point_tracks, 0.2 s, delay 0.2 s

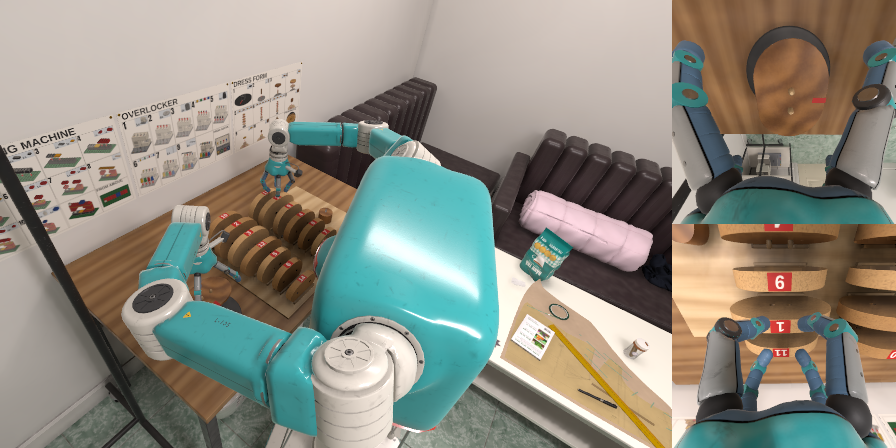R -206 -122 1251, -14 76 64, -97 1 -23, 44, tips 0 -29 123, 29 0 123, 0 28 123, -29 0 123. L -346 154 925, -13 75 65, 97 -3 23, 126, tips 0 90 112, 90 0 112, 0 -90 112, -90 0 112. Base. Camera 917, 13 -75 -65
0: (277.3, 158.2, 1.174)
1: (285.3, 188.2, 1.258)
2: (266.7, 188.0, 1.243)
3: (0.000, -0.029, 0.123)
4: (0.029, 0.000, 0.123)
5: (0.000, 0.028, 0.123)
6: (-0.029, 0.000, 0.123)
10: (195.6, 249.8, 0.848)
11: (230.5, 280.5, 0.942)
12: (170.8, 284.4, 0.908)
13: (0.000, 0.090, 0.112)
14: (0.090, 0.000, 0.112)
15: (0.000, -0.090, 0.112)
16: (-0.090, 0.000, 0.112)
base: (0.000, 0.000, 0.000)

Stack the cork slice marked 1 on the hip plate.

0: (276.8, 168.2, 1.206)
1: (285.5, 196.7, 1.291)
2: (265.4, 196.6, 1.275)
3: (0.000, -0.032, 0.123)
4: (0.031, 0.000, 0.123)
5: (0.000, 0.032, 0.123)
6: (-0.032, 0.000, 0.123)
10: (195.7, 249.8, 0.848)
11: (230.7, 280.5, 0.943)
12: (170.9, 284.4, 0.909)
15: (0.000, -0.091, 0.112)
